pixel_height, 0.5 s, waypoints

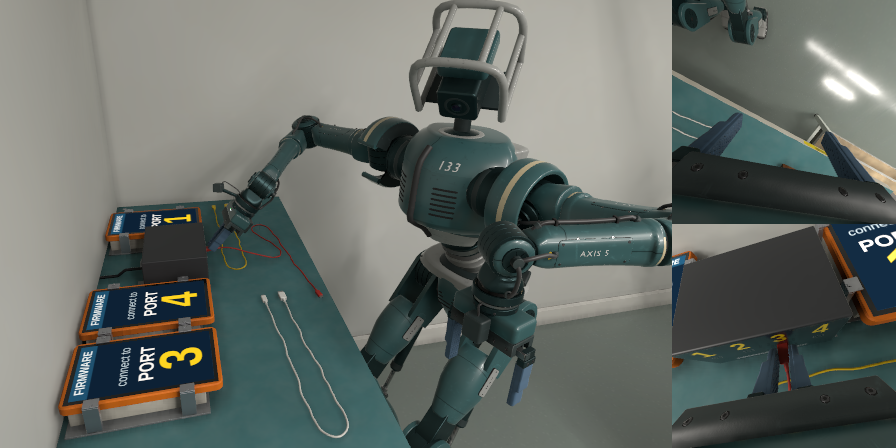R -304 609 1198, -61 76 -19, -29 1 96, 15. L 240 503 598, 0 100 0, 57 0 -82, 110. Base. Camera 666, 2 41 91, 100 -4 0

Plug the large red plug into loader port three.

R213244055500500499514 L481371162 B500500500
